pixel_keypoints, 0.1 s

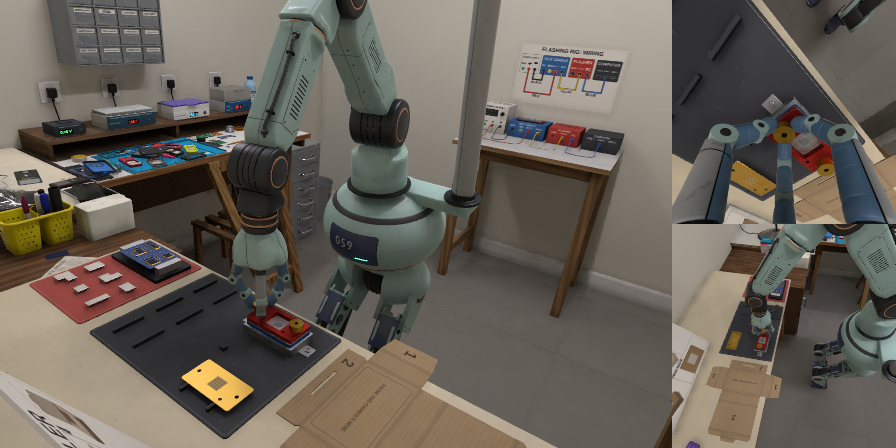R -134 142 804, -6 91 41, 94 19 -29, 20, tips 0 -18 146, 16 8 145, -15 10 146. Base. Camera 514, 6 -91 -41

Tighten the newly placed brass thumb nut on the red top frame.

R423528500420612503428622497t500507497i492496496m509493495 B500500500
